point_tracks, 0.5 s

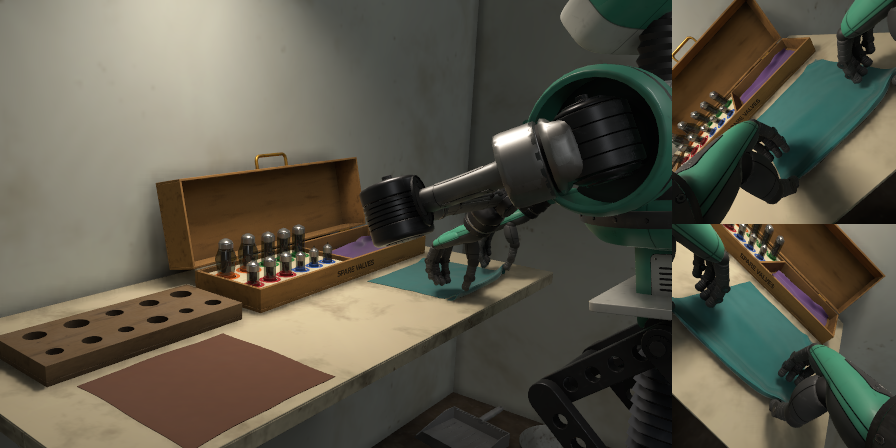R 365 89 1504, -3 98 19, -89 -11 45, 36, tips 15 21 124, 21 72 126, 4 72 125, -13 72 121, -28 74 109. L 246 117 1356, -3 98 22, 65 18 -74, 37, tips 15 -21 124, 21 -72 125, 4 -72 125, -13 -73 122, -28 -75 109. Base. Camera 1209, 2 -98 -21
0: (498.6, 210.3, 1.481)
1: (507.0, 263.7, 1.492)
2: (482.6, 260.3, 1.517)
3: (0.015, 0.021, 0.124)
4: (0.021, 0.072, 0.126)
5: (0.004, 0.072, 0.125)
6: (-0.013, 0.072, 0.121)
7: (-0.028, 0.074, 0.109)
10: (458.4, 223.1, 1.330)
11: (465.4, 283.4, 1.335)
12: (443.9, 276.6, 1.377)
13: (0.015, -0.021, 0.124)
14: (0.021, -0.072, 0.125)
15: (0.004, -0.072, 0.125)
16: (-0.013, -0.073, 0.122)
17: (-0.028, -0.075, 0.109)
base: (0.000, 0.000, 0.000)

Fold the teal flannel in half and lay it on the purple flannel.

0: (487.5, 197.5, 1.494)
1: (495.9, 250.5, 1.505)
2: (471.8, 247.4, 1.530)
4: (0.021, 0.073, 0.125)
5: (0.004, 0.073, 0.125)
6: (-0.013, 0.072, 0.122)
7: (-0.028, 0.074, 0.110)
10: (445.9, 209.1, 1.342)
11: (452.8, 268.7, 1.347)
12: (432.1, 262.6, 1.389)
13: (0.015, -0.020, 0.124)
15: (0.004, -0.073, 0.125)
16: (-0.013, -0.072, 0.122)
